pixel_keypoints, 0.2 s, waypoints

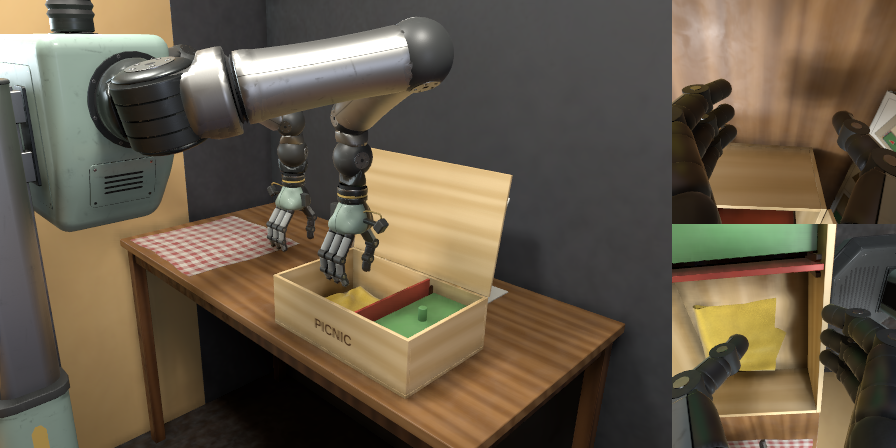R 33 94 1138, 0 95 31, -73 21 -65, 65, tips 0 -42 145, 23 40 147, 0 40 147, -23 41 146. L -109 37 1478, 0 94 33, 73 -22 65, 89, tips 0 54 145, 23 -53 146, 0 -53 147, -23 -53 147. Base. Camera 1437, 0 -95 -32

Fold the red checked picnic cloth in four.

R516484499531559501499576497t500500500i500500500m500500500r500500500 L457455500475511501441528498t500501500i500500500m500500500r500500500 B500549501
